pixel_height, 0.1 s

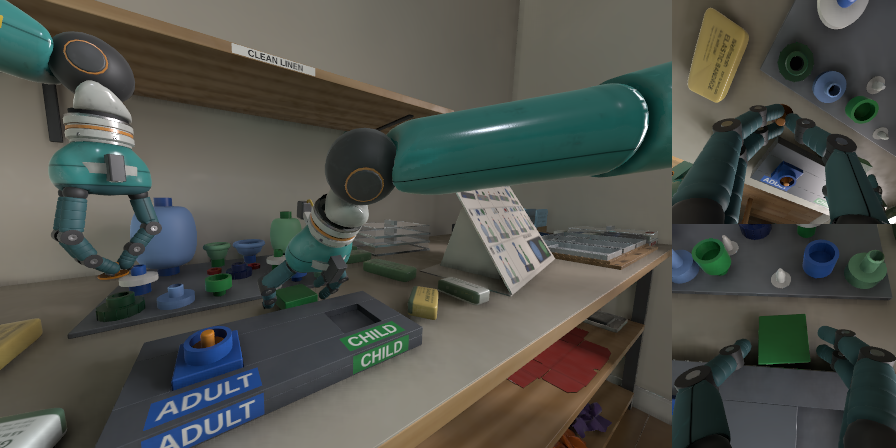R -61 149 346, -37 77 53, 82 0 58, 74, tips 0 -46 146, 12 45 147, -12 45 147. L -292 80 290, 0 100 1, 51 0 86, 0, tips 0 9 145, 12 -8 146, -12 -8 147. Base. Camera 184, 0 11 99, 100 0 0

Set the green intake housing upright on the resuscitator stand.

R296295027500500500501t500500500i500500500m500500500 L115259104t500495498i500503499m500504498 B500500500
